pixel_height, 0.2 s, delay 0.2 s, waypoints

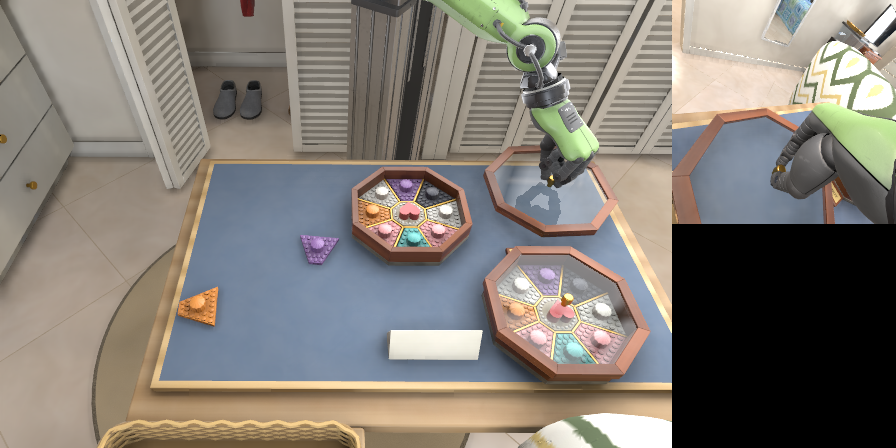R 365 531 566, 0 100 1, 63 1 -77, 1, tips 16 34 124, 17 56 126, 7 44 63, -10 42 56. Base. Camera 604, 1 75 66, 100 -1 0

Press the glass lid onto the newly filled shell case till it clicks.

R503171101496496497499t501515494i502485494m500500499r500500500 B500500500
